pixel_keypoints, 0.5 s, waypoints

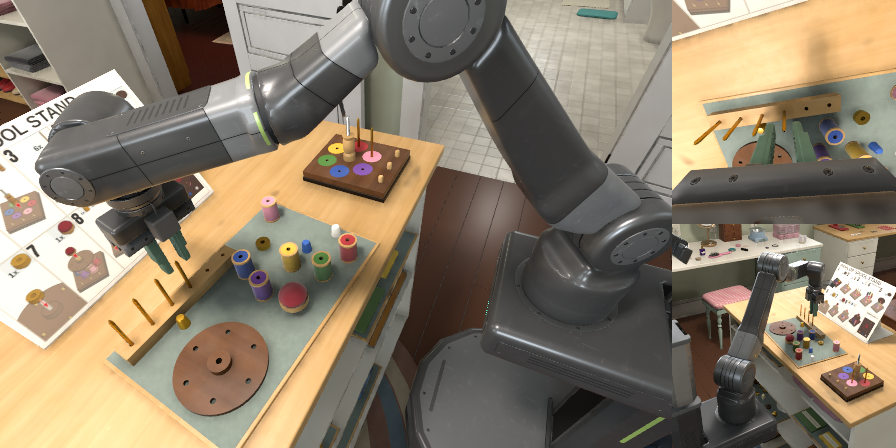R -253 54 584, 7 70 71, 58 -60 55, 22. Base. Camera 541, -6 -70 -71

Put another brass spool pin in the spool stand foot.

R315491547 B500500500
